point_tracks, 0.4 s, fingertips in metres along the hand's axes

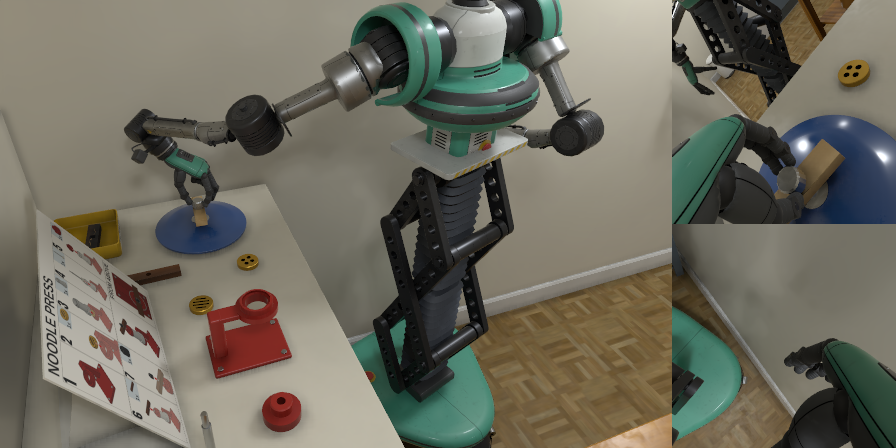R 345 -94 1673, 26 93 27, -59 -6 80, 96, tips 15 -12 123, 21 106 124, 4 106 125, -13 107 122, -28 104 102. L -347 -59 1358, -1 82 58, -100 -1 -1, 26, tips 16 -28 124, 24 -69 125, 6 -69 125, -10 -43 56, -22 -42 51. Base. Camera 1711, 1 -81 -58
0: (439.0, 154.9, 1.641)
1: (461.8, 192.7, 1.626)
2: (433.3, 192.0, 1.719)
3 thumb: (0.015, -0.012, 0.123)
4 index: (0.021, 0.106, 0.124)
5 middle: (0.004, 0.106, 0.125)
6 ring: (-0.013, 0.107, 0.122)
7 little: (-0.028, 0.104, 0.102)
10: (189.1, 156.8, 1.289)
11: (187.1, 199.3, 1.358)
12: (205.3, 199.4, 1.358)
13 thumb: (0.016, -0.028, 0.124)
14 index: (0.024, -0.069, 0.125)
15 middle: (0.006, -0.069, 0.125)
16 ring: (-0.010, -0.043, 0.056)
17 little: (-0.022, -0.042, 0.051)
base: (0.000, 0.000, 0.000)

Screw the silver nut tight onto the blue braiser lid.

0: (439.1, 154.9, 1.641)
1: (461.9, 192.8, 1.626)
2: (433.3, 192.0, 1.719)
10: (189.3, 157.7, 1.286)
11: (187.3, 204.8, 1.339)
12: (205.6, 195.7, 1.373)
13 thumb: (0.015, -0.021, 0.124)
14 index: (0.024, -0.071, 0.125)
15 middle: (0.006, -0.072, 0.125)
16 ring: (-0.010, -0.041, 0.062)
17 little: (-0.021, -0.040, 0.056)
